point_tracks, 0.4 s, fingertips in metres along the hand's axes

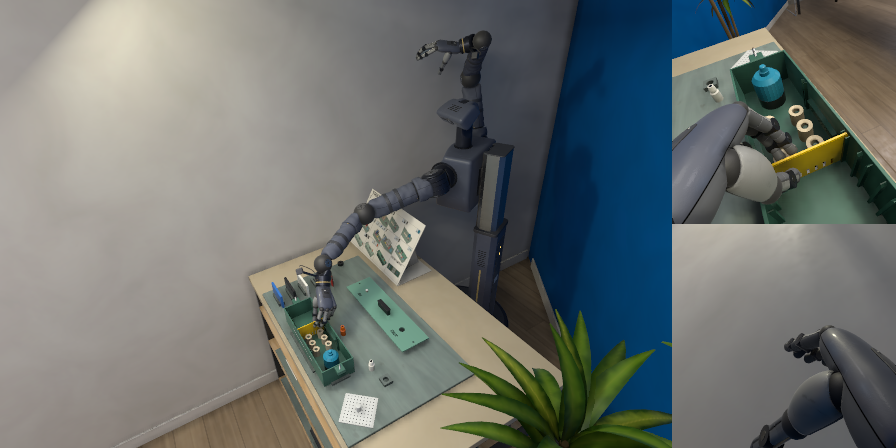R 399 -679 1733, -51 46 73, -85 -41 -33, 96, tips 15 -12 123, 21 106 124, 4 106 125, -13 107 122, -28 104 102. L -77 375 1559, -28 90 32, -41 -42 81, 13, tips 15 -33 124, 24 -61 126, 6 -61 126, -10 -41 65, -22 -40 59. Base. Camera 1219, -10 -84 -53
0: (448.4, 41.6, 1.645)
1: (438.9, 71.0, 1.752)
2: (417.9, 56.4, 1.714)
3 thumb: (0.015, -0.012, 0.123)
4 index: (0.021, 0.106, 0.124)
5 middle: (0.004, 0.106, 0.125)
6 ring: (-0.013, 0.107, 0.122)
7 little: (-0.028, 0.104, 0.102)
10: (323.6, 294.1, 1.520)
11: (313.4, 318.0, 1.573)
12: (316.6, 323.2, 1.546)
13 thumb: (0.015, -0.033, 0.124)
14 index: (0.024, -0.061, 0.126)
15 middle: (0.006, -0.061, 0.126)
16 ring: (-0.010, -0.041, 0.065)
17 little: (-0.022, -0.040, 0.059)
base: (0.000, 0.000, 0.000)

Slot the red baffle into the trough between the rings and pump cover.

0: (448.4, 41.6, 1.646)
1: (438.9, 71.0, 1.752)
2: (417.9, 56.3, 1.714)
10: (323.2, 282.9, 1.509)
11: (312.9, 306.6, 1.565)
12: (316.3, 312.3, 1.536)
13 thumb: (0.015, -0.031, 0.124)
14 index: (0.024, -0.062, 0.126)
15 middle: (0.006, -0.063, 0.126)
16 ring: (-0.010, -0.041, 0.066)
17 little: (-0.021, -0.040, 0.059)
